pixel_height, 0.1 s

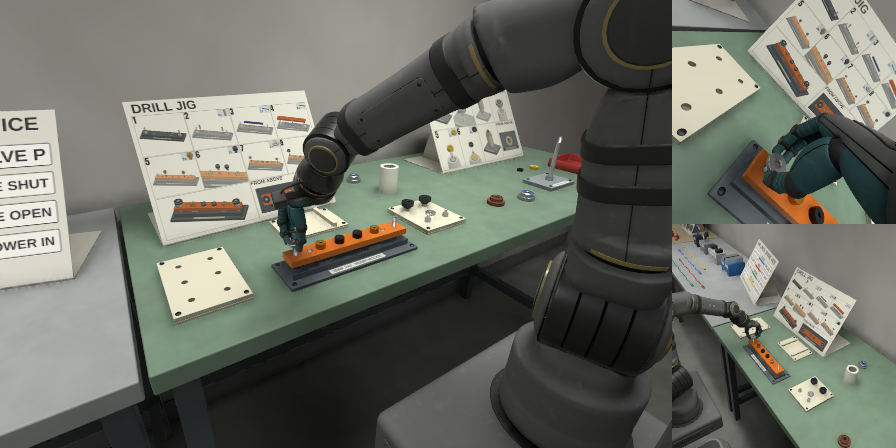R -69 301 544, 0 100 -1, -52 0 85, 19, tips 13 24 104, 20 55 105, 5 55 105. Base. Camera 369, 0 44 90, 100 0 0

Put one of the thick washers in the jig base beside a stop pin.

R294243065500500500484t501506498i499496499m500497499 B500500500
